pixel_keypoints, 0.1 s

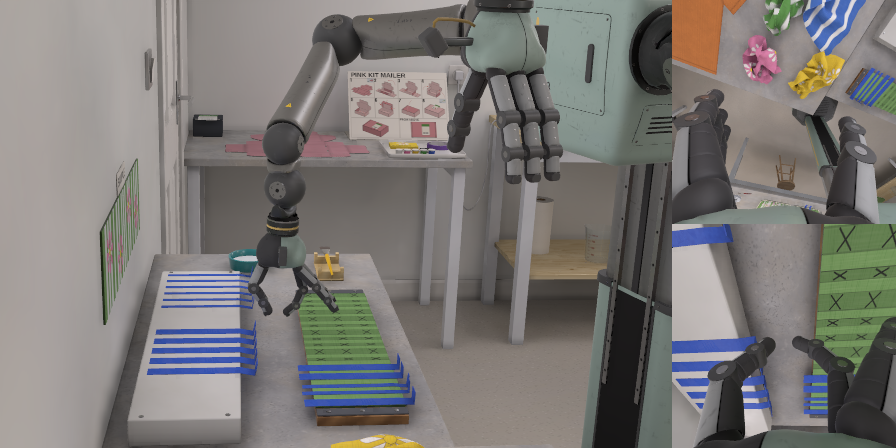R -109 157 1761, -7 96 26, 99 4 12, 19, tips 0 -19 145, 23 103 129, 0 17 146, -23 103 129. L 165 -76 989, -3 96 28, -40 -26 88, 126, tips 0 76 145, 23 -74 147, 0 -74 147, -23 -74 147. Base. Camera 720, 3 -96 -27

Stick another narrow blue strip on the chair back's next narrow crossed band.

R441517526421603525444607525t500499500i500500500m500500500r500500500 L663219500 B500500500
